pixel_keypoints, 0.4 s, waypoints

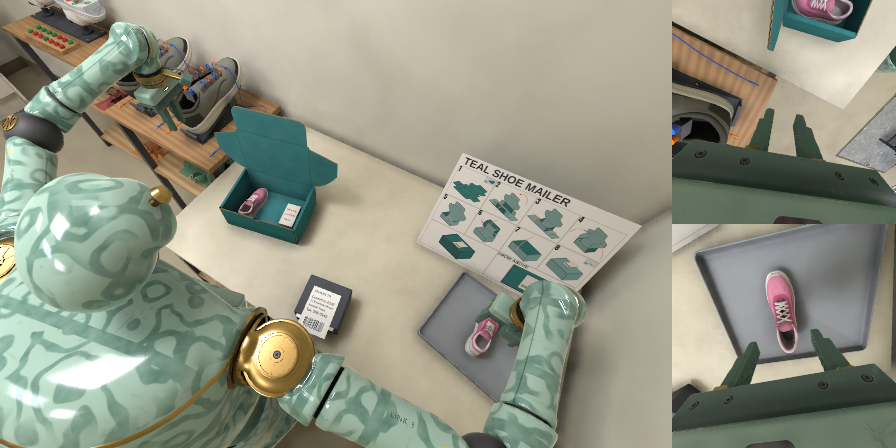R 374 247 703, -1 51 86, 76 56 -32, 72. L -444 -284 838, -2 53 85, -31 81 -50, 28. Base. Camera 840, 1 -52 -85

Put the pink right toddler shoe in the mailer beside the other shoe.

R670641613632641596665677597 L319288502335355502345339502 B500500500
